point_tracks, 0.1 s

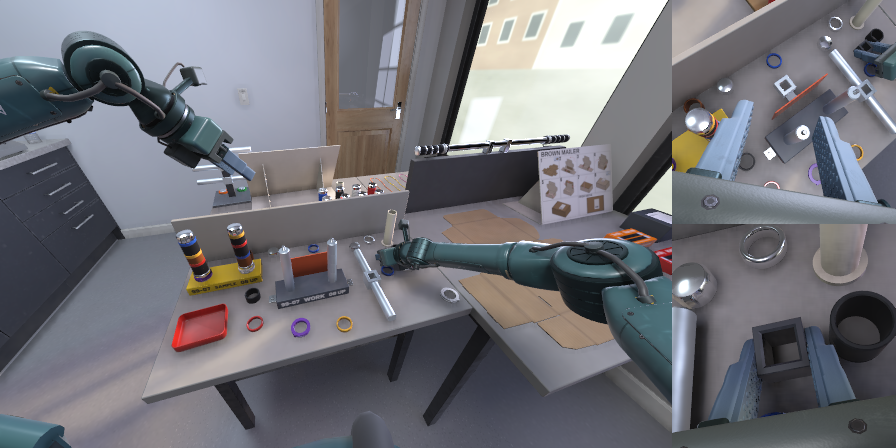R 161 106 753, -24 17 96, 95 -17 27, 32. L -191 -104 437, 34 34 88, 84 30 -45, 46. Base. Head 7 34. Camera 525, 0 -83 -56
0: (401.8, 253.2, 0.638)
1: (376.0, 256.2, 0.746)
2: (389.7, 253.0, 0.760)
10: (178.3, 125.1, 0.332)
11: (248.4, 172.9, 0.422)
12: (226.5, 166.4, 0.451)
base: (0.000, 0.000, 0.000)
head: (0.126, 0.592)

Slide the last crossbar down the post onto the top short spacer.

0: (402.1, 251.6, 0.635)
1: (380.3, 253.9, 0.747)
2: (385.9, 252.6, 0.752)
10: (182.5, 126.9, 0.333)
11: (251.4, 174.1, 0.424)
12: (229.2, 167.7, 0.453)
